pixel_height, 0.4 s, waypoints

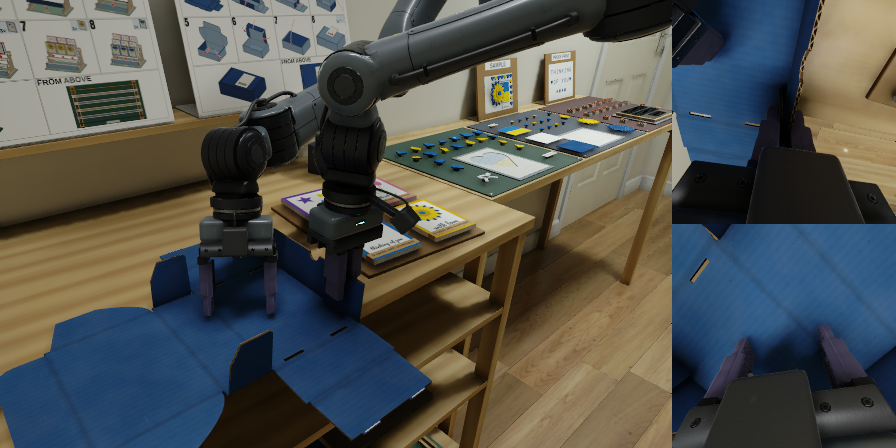R -123 405 562, 3 96 -30, -100 0 -10, 74. L 18 381 577, -4 100 -3, 75 5 66, 14. Base. Camera 423, 1 44 90, 100 -3 0

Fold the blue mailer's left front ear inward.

R243306010501499500501 L342286040500500500486 B500500500
